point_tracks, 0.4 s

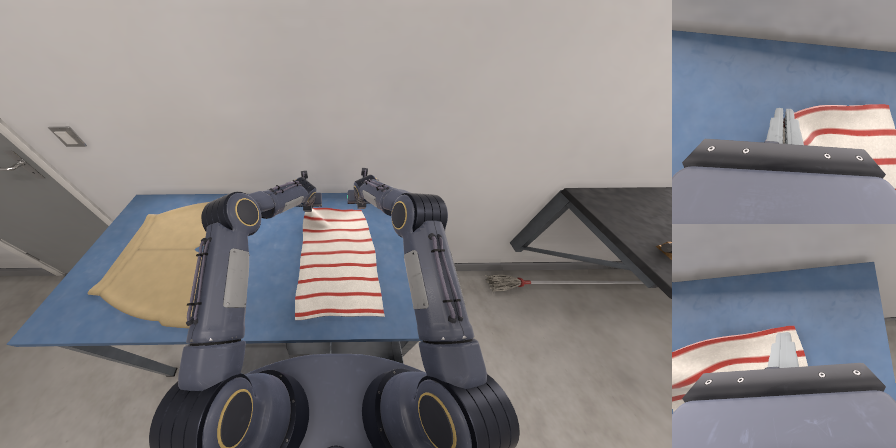R 100 -93 982, -1 14 99, 100 -1 1, 0. L -112 -81 974, -1 14 99, 100 -1 1, 3. Base. Camera 960, 0 -66 -75
0: (361.4, 194.3, 0.864)
1: (355.6, 201.7, 0.982)
2: (360.2, 201.7, 0.983)
10: (305.9, 197.3, 0.855)
11: (311.9, 204.4, 0.974)
12: (306.6, 204.4, 0.973)
base: (0.000, 0.000, 0.000)

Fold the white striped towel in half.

0: (358.9, 197.6, 0.895)
1: (350.2, 203.4, 1.014)
2: (361.4, 203.3, 1.015)
10: (305.9, 197.3, 0.855)
11: (311.7, 204.5, 0.974)
12: (306.8, 204.5, 0.974)
